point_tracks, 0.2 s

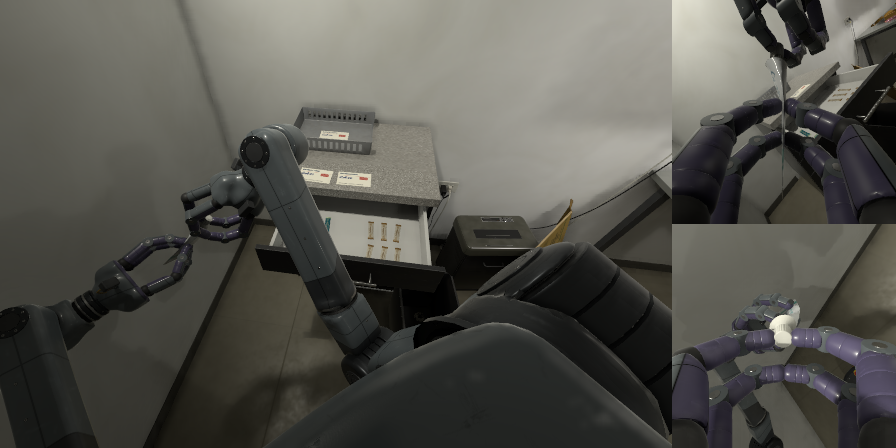R -286 15 602, -72 58 39, 61 26 75, 12, tips 22 -16 155, 22 15 155, -22 7 156, -22 -7 156. L -358 58 647, 67 -55 49, 60 79 6, 0, tips 22 7 176, 22 -11 176, -22 -9 175, -22 8 175. Camera 813, 0 -66 -75
0: (236.0, 195.9, 0.555)
1: (197.0, 227.9, 0.590)
2: (211.2, 231.5, 0.614)
3: (0.022, -0.016, 0.155)
4: (0.022, 0.015, 0.155)
5: (-0.022, 0.007, 0.156)
6: (-0.022, -0.007, 0.156)
10: (129.6, 280.9, 0.588)
11: (185.5, 250.9, 0.648)
12: (180.1, 244.2, 0.647)
13: (0.022, 0.007, 0.176)
14: (0.022, -0.011, 0.176)
15: (-0.022, -0.009, 0.175)
16: (-0.022, 0.008, 0.175)

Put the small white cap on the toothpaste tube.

0: (235.8, 196.4, 0.556)
1: (196.5, 228.4, 0.590)
2: (211.3, 232.1, 0.615)
3: (0.021, -0.018, 0.155)
4: (0.022, 0.016, 0.155)
5: (-0.022, 0.009, 0.156)
6: (-0.022, -0.009, 0.156)
10: (130.1, 280.5, 0.588)
11: (185.9, 250.6, 0.648)
12: (180.5, 243.8, 0.647)
13: (0.022, -0.015, 0.164)
14: (0.023, 0.023, 0.156)
15: (-0.022, 0.021, 0.158)
16: (-0.022, -0.021, 0.158)
